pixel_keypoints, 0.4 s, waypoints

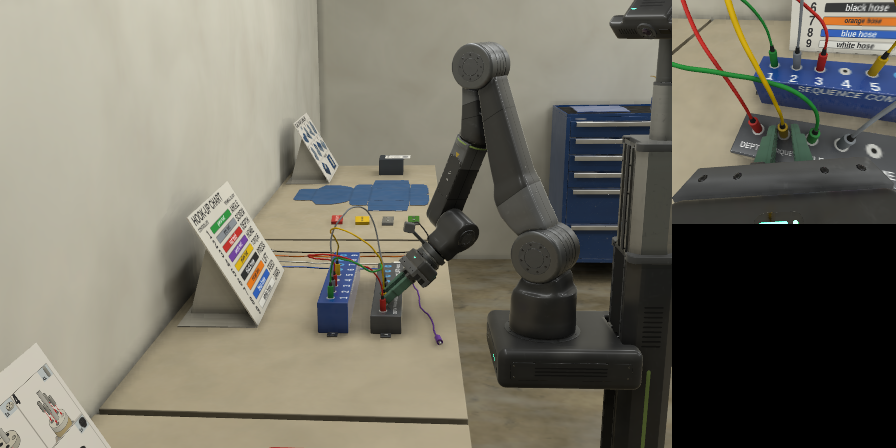R 120 166 1834, -74 68 4, -17 -25 95, 20. Base. Camera 1487, -2 -97 -25

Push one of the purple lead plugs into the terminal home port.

R594547500558603500553594500 B500500500
